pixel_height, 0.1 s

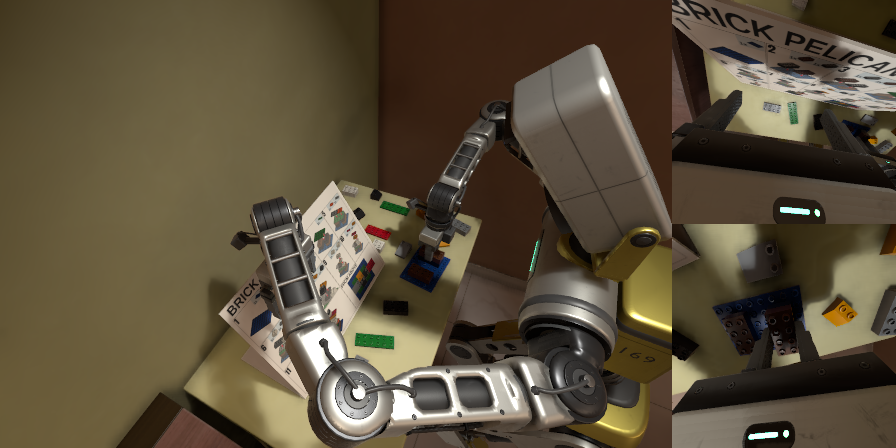R 203 808 617, -1 100 0, 58 0 82, 30. L -134 612 391, 0 100 0, 49 0 87, 110. Base. Camera 851, -6 73 68, 100 8 0

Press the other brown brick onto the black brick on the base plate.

R431251043500500500490 L294287240 B500500500
